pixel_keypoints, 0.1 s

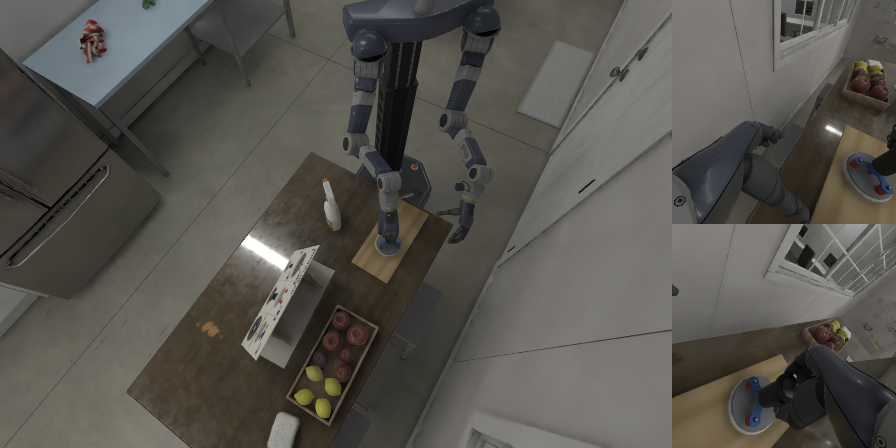R 214 40 1379, 7 40 91, 1 92 -40, 16, tips 10 25 123, 15 68 125, 6 44 65, -10 40 58, -21 40 53. L 422 12 1374, -56 40 73, -31 -91 26, 96, tips 15 12 123, 21 -106 124, 4 -106 125, -13 -107 122, -28 -104 102. Base. Camera 1425, -6 -39 -92

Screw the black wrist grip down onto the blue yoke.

R556497507555512505553518510t511533488i505469488m500500498r500501499l500501499 L633485500602483500613524500t500500500i500500500m500500500r500500500 B500500500
